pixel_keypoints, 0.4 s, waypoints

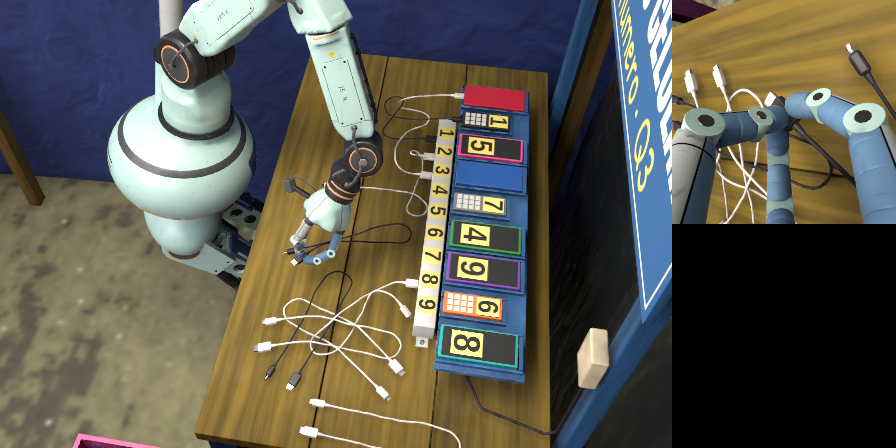R -64 59 1438, -45 76 47, 66 -7 75, 6, tips 0 -5 140, 14 2 144, -13 2 144. Base. Camera 1232, -1 -62 -78

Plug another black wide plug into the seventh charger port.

R495457495479538497483532495t500501499i484497492m516497492
